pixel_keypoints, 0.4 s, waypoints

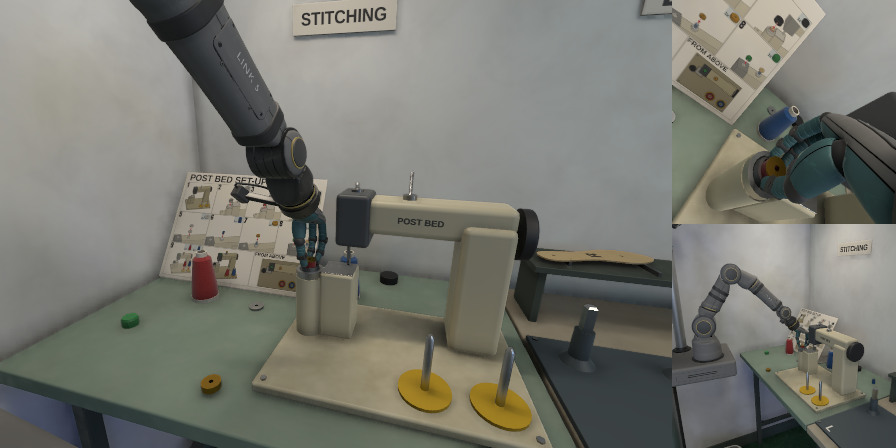R -47 61 552, -3 96 27, 45 -23 86, 20, tips 13 21 105, 21 53 106, 6 54 105. Base. Camera 367, 2 -96 -27

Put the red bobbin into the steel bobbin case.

R473451501466556494479543506t500496500i500506500m500505500 B500500500
